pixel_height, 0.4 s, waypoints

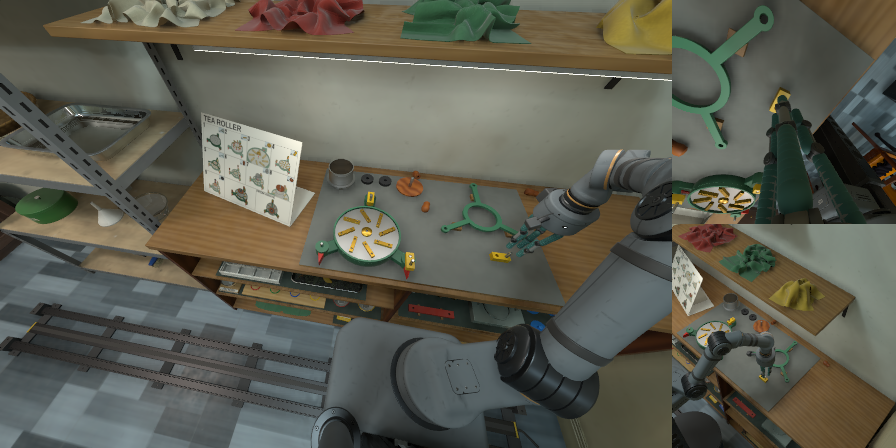R 549 587 342, 0 100 0, 87 0 -49, 23. Base. Camera 676, 0 81 59, 100 0 0

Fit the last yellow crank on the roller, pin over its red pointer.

R509253048500500499500 B500500500
